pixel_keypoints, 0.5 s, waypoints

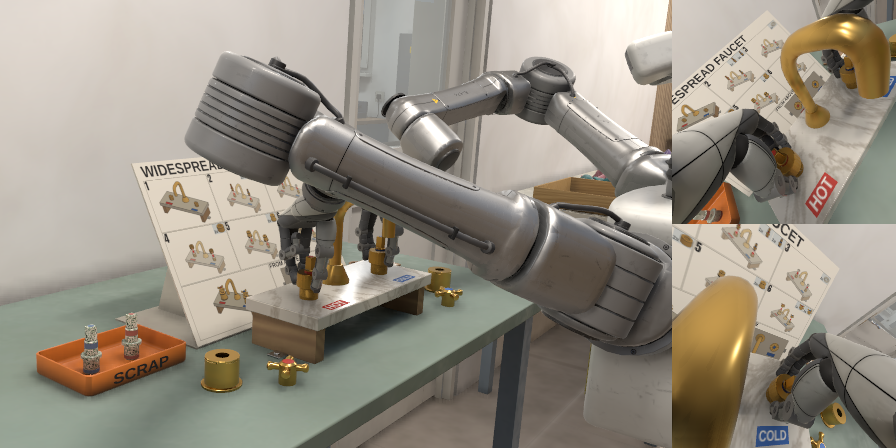R 76 55 1317, -5 98 21, -52 -20 83, 36, tips 14 24 134, 26 75 135, 8 77 135, -11 47 60. L -42 84 1153, -4 98 20, 51 19 -84, 36, tips 14 -26 134, 26 -78 135, 6 -77 135, -11 -47 60. Base. Camera 428, 5 -98 -21

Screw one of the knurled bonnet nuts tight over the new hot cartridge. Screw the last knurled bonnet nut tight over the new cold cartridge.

R546445501557545520529544482t501502500i499497500m499501500r500497511 L476464501489578524456576480t500501500i500503500m500502500r500504511 B500500500
